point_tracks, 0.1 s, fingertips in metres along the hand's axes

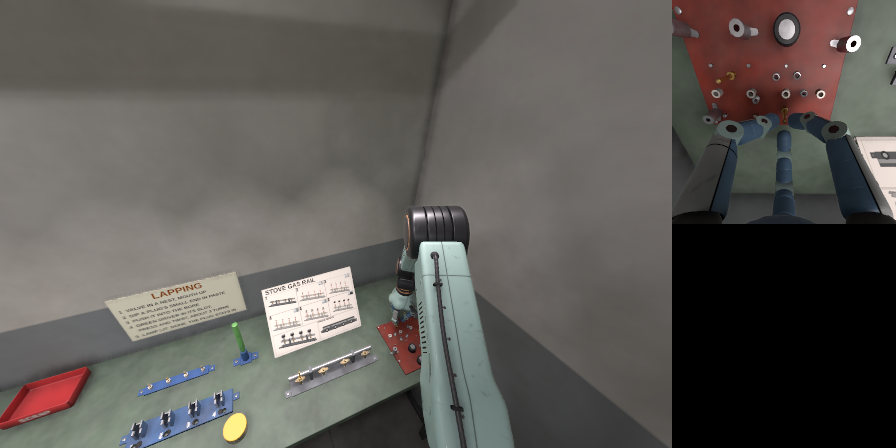R 242 364 866, 0 87 49, -99 -7 13, 13, tips 0 -15 147, 12 7 147, -13 8 147. Base. Camera 800, 0 -87 -49
0: (402.0, 295.0, 0.807)
1: (402.0, 317.7, 0.864)
2: (393.2, 316.6, 0.868)
3 thumb: (0.000, -0.015, 0.147)
4 index: (0.012, 0.007, 0.147)
5 middle: (-0.013, 0.008, 0.147)
base: (0.000, 0.000, 0.000)

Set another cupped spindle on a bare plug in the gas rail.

0: (401.5, 297.9, 0.813)
1: (401.4, 320.1, 0.871)
2: (392.7, 319.1, 0.875)
